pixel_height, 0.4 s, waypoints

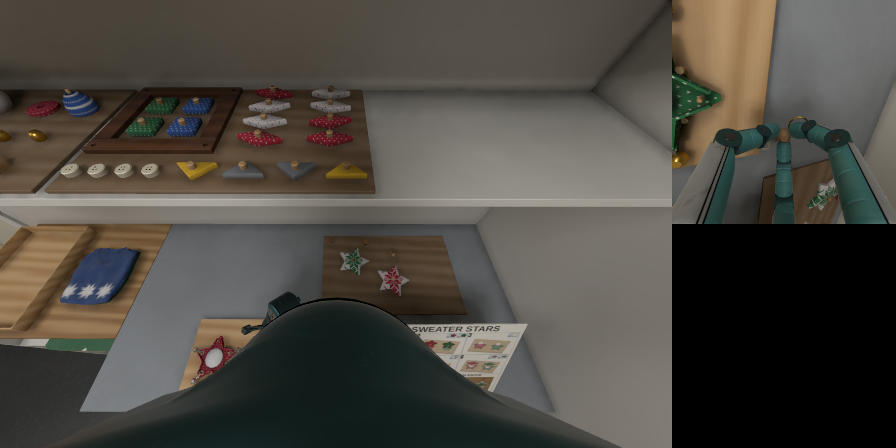R -182 809 183, -12 89 44, 36 -38 86, 13, tips 0 -15 152, 13 8 152, -13 7 152. Base. Camera 877, 0 83 56, 100 0 0

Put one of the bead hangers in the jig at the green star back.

R272325066462563507487t500504498i495497498m505497498 B500500500
